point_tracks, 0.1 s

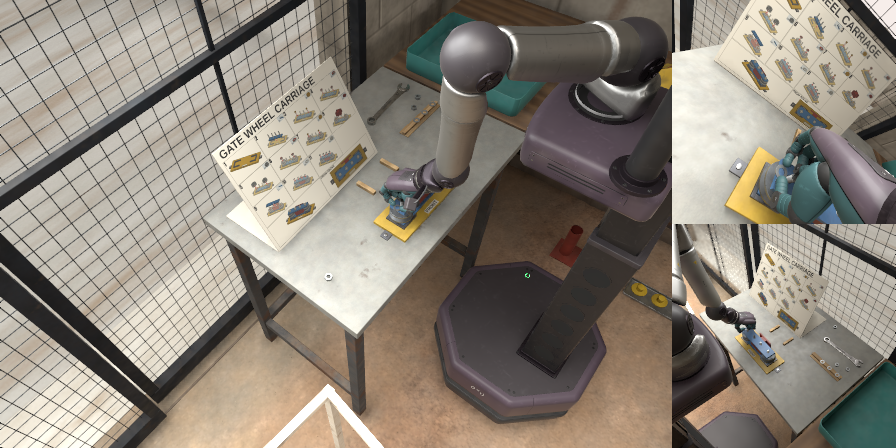R 154 -41 1280, 6 58 81, -76 -50 41, 5, tips 18 31 107, 18 60 108, 7 44 71, -10 40 63, -21 39 57. Base. Camera 1883, -6 -58 -81
0: (399.3, 174.9, 1.182)
1: (401.3, 209.2, 1.274)
2: (392.9, 204.2, 1.285)
3: (0.018, 0.031, 0.107)
4: (0.018, 0.060, 0.108)
5: (0.007, 0.044, 0.071)
6: (-0.010, 0.040, 0.063)
7: (-0.021, 0.039, 0.057)
base: (0.000, 0.000, 0.000)

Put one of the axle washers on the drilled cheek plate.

0: (399.6, 173.9, 1.179)
1: (400.7, 207.8, 1.273)
2: (394.2, 203.8, 1.281)
3: (0.018, 0.034, 0.105)
4: (0.019, 0.055, 0.106)
5: (0.007, 0.044, 0.068)
6: (-0.010, 0.040, 0.061)
7: (-0.021, 0.039, 0.055)
